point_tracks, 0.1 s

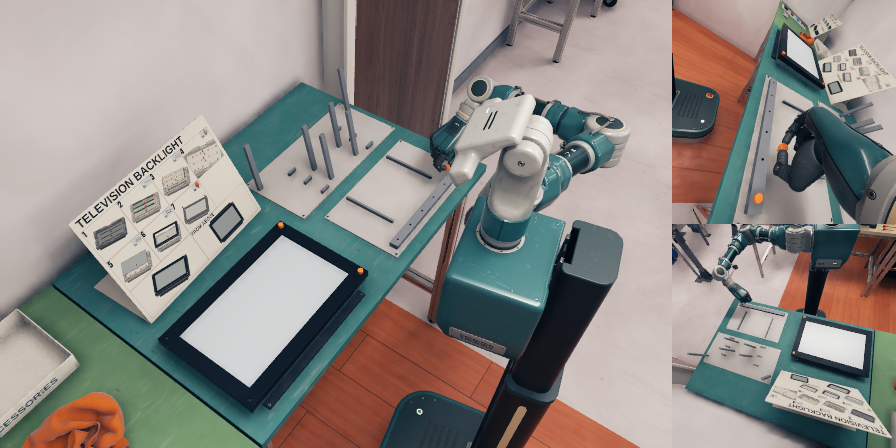R 292 -149 1604, -5 68 73, -78 43 -46, 2, tips 18 34 106, 18 58 108, 6 44 66, -10 41 59, -21 40 54. Base. Camera 1205, -1 -65 -76
0: (453.2, 131.7, 1.517)
1: (447.3, 165.8, 1.609)
2: (441.5, 169.0, 1.599)
3: (0.018, 0.034, 0.106)
4: (0.018, 0.058, 0.108)
5: (0.006, 0.044, 0.066)
6: (-0.010, 0.041, 0.059)
7: (-0.021, 0.040, 0.054)
base: (0.000, 0.000, 0.000)

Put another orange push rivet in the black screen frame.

0: (445.0, 129.1, 1.485)
1: (439.3, 164.3, 1.576)
2: (433.9, 167.3, 1.567)
3: (0.018, 0.036, 0.105)
4: (0.018, 0.054, 0.107)
